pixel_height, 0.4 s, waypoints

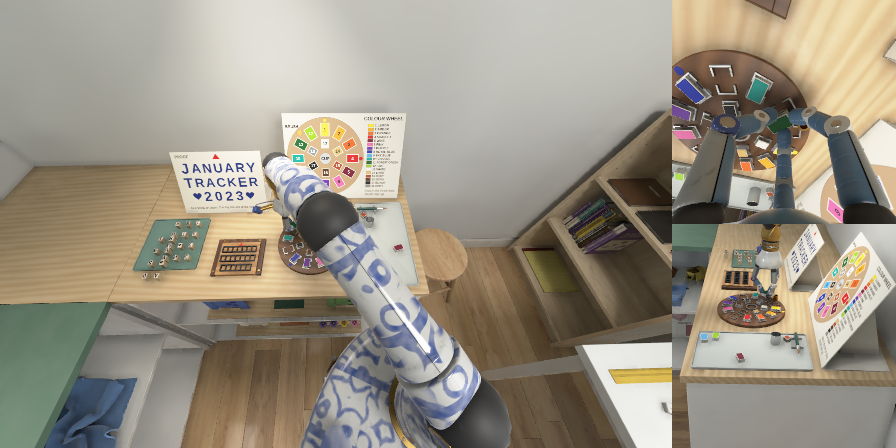R -147 695 483, 1 100 -1, 14 0 99, 17, tips 0 -17 146, 13 8 145, -15 9 146. Base. Camera 745, 0 82 57, 100 0 0

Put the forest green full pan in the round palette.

R291223041501500501486t500505498i500499500m505494497 B500500500
